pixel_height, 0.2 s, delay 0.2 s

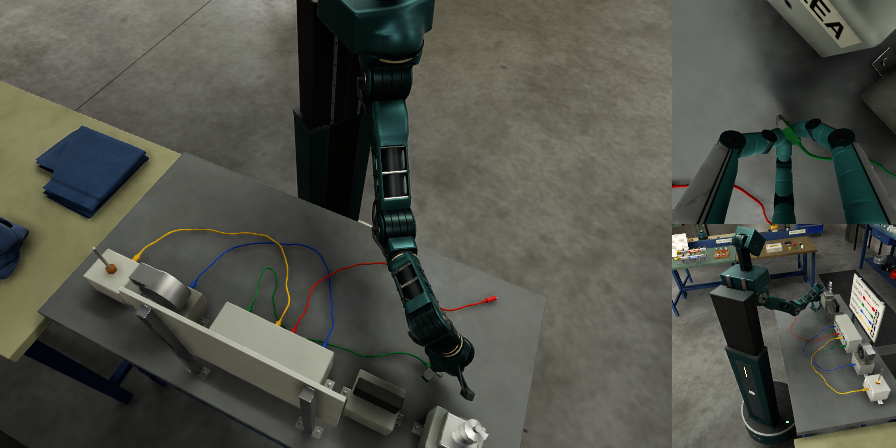R 285 992 258, 0 100 0, -97 0 25, 5, tips 0 -6 148, 17 10 152, -6 3 148. Base. Camera 1032, 4 83 55, 100 -5 0

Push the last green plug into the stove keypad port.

R431357038501535500515t500518487i464479472m525485477 B500500500
